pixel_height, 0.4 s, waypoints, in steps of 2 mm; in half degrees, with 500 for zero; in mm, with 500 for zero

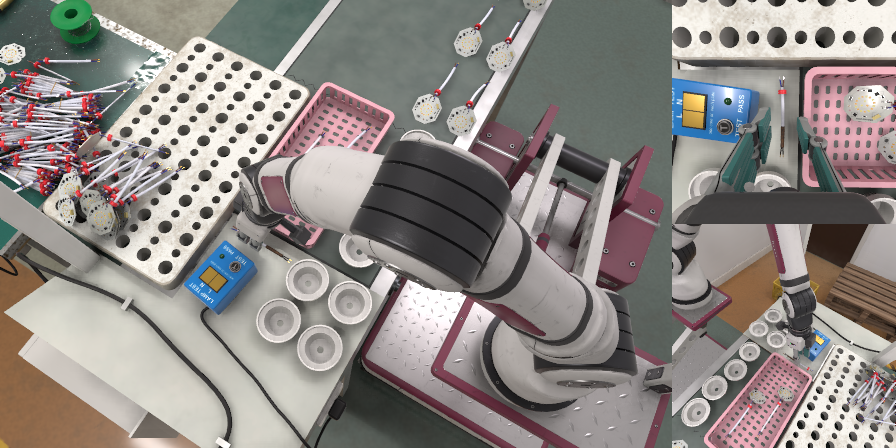R -147 856 347, -22 97 12, 51 1 86, 33. Camera 1660, 0 92 39, 100 0 0

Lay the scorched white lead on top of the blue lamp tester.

R258231401
